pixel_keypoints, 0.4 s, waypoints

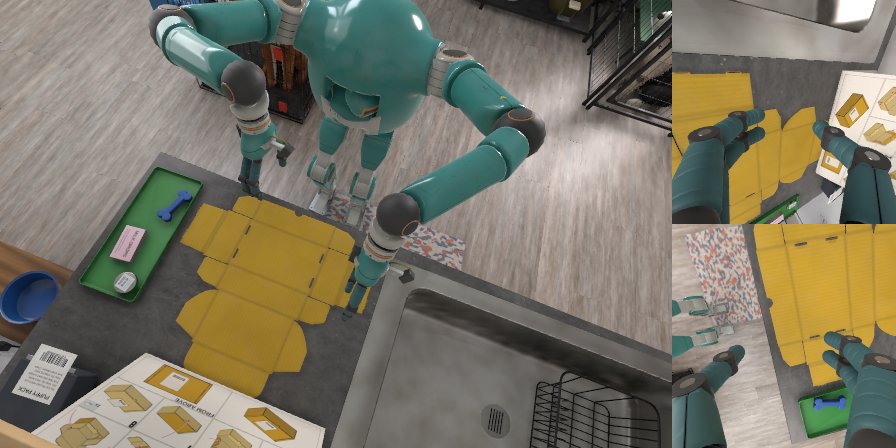R -150 -107 767, 2 55 84, -48 74 -48, 88, tips 0 -53 146, 12 52 147, -12 52 147. L 32 156 705, -30 73 61, -27 55 -79, 53, tips 0 41 146, 12 -29 147, -12 -29 147. Base. Camera 829, 8 -39 -92

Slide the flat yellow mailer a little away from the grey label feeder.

R388406485428453466379482495t500499500i500501500m500501500 L527574507508641531515610505t500485499i500507499m500507499 B500500500
